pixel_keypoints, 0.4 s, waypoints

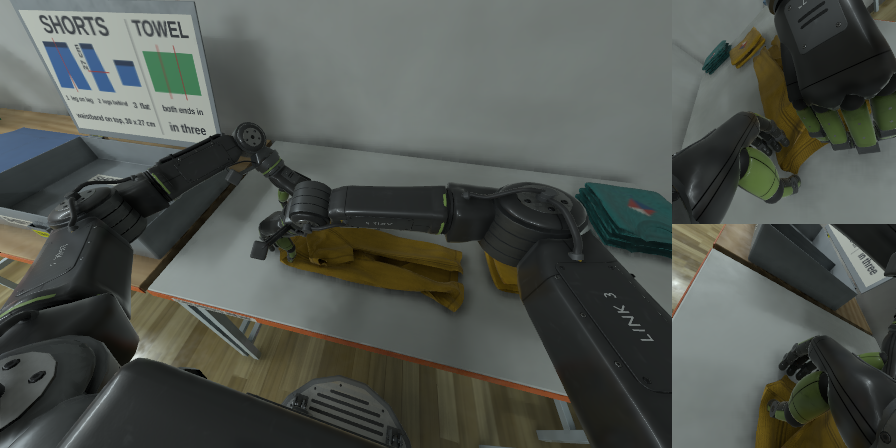R -131 66 539, 0 68 73, -80 -44 41, 43, tips 15 18 124, 21 76 125, 4 76 125, -13 76 121, -28 77 109. L -99 -24 616, 1 68 74, -96 -20 20, 42, tips 15 -19 124, 21 -75 125, 4 -75 125, -13 -76 121, -27 -78 109. Base. Camera 460, 0 -68 -73

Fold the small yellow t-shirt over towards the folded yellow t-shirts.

R434488503453549506437532500t500500500i500500500m500500500r500500500l500500500 L457433504452484505476491502t500500500i500500500m500500500r500500500l500500500 B499500500
